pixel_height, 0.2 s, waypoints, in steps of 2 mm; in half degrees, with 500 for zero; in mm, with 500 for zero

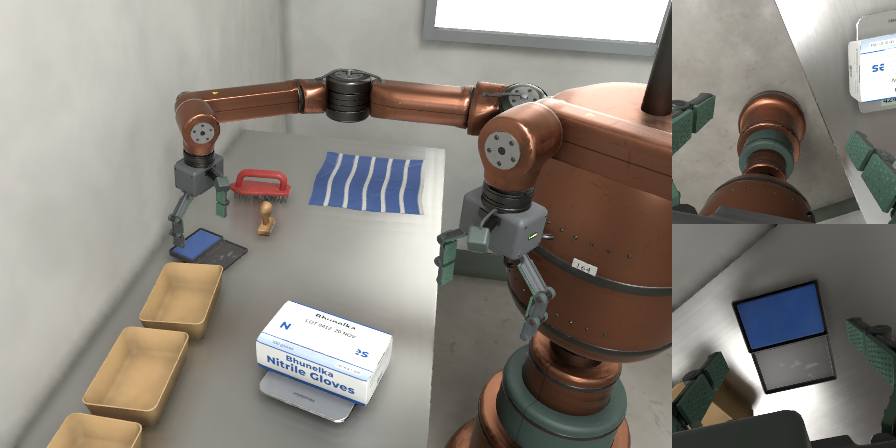R -289 778 1125, -9 99 6, 51 0 86, 130. L 226 583 657, 0 100 0, -64 0 77, 138. Camera 1742, 1 56 83, 100 -2 0

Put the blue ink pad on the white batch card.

R200233475 L483306579
